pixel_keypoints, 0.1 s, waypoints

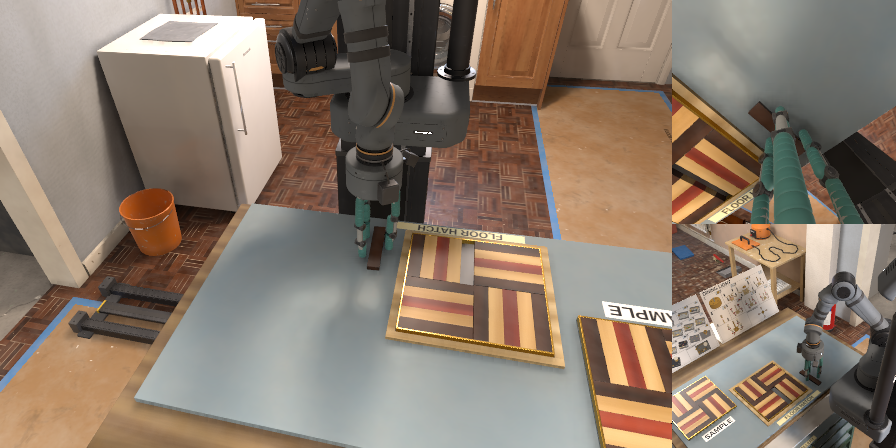R 73 35 949, 3 77 64, -98 -9 16, 50. Base. Camera 667, -4 -77 -64

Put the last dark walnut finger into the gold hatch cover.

R536451499553526499518522499 B500500501
